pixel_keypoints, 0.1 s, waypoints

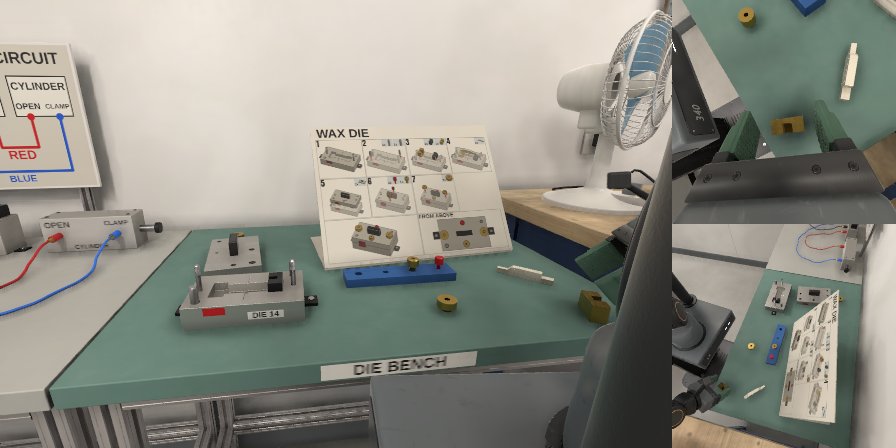R 378 75 467, -68 60 43, 32 -28 91, 68. Base. Camera 276, -1 -95 -30

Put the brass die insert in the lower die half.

R853518511774612509748571508 B500500500
